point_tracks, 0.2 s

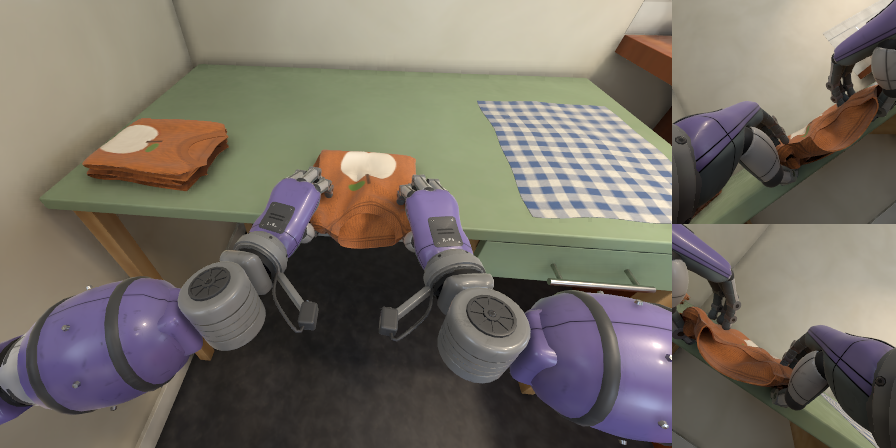R 109 -14 474, -5 -9 100, -4 -99 -9, 32, tips 16 25 123, 21 70 124, 4 75 124, -13 74 122. L -25 -25 483, 27 -6 96, -23 97 12, 37, tips 16 -23 124, 21 -73 125, 4 -76 125, -12 -72 122. Base. Head 6 46. Camera 1147, 0 -70 -72
0: (432.8, 220.2, 0.355)
1: (405.1, 230.7, 0.476)
2: (404.3, 197.5, 0.472)
3: (0.016, 0.025, 0.123)
4: (0.021, 0.070, 0.124)
5: (0.004, 0.075, 0.124)
6: (-0.013, 0.074, 0.122)
10: (288.0, 208.7, 0.368)
11: (315.6, 224.9, 0.487)
12: (323.5, 190.2, 0.480)
13: (0.016, -0.023, 0.124)
14: (0.021, -0.073, 0.125)
15: (0.004, -0.076, 0.125)
16: (-0.012, -0.072, 0.122)
base: (0.000, 0.000, 0.000)
head: (0.100, 0.800)

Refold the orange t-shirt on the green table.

0: (434.0, 218.1, 0.353)
1: (405.9, 227.5, 0.475)
2: (405.2, 196.9, 0.470)
3: (0.016, 0.028, 0.123)
4: (0.021, 0.070, 0.125)
5: (0.004, 0.073, 0.125)
6: (-0.013, 0.070, 0.122)
10: (287.1, 207.5, 0.367)
11: (315.3, 222.3, 0.485)
12: (322.4, 191.0, 0.479)
13: (0.016, -0.026, 0.123)
14: (0.021, -0.071, 0.125)
15: (0.004, -0.074, 0.125)
16: (-0.012, -0.071, 0.122)
head: (0.097, 0.800)
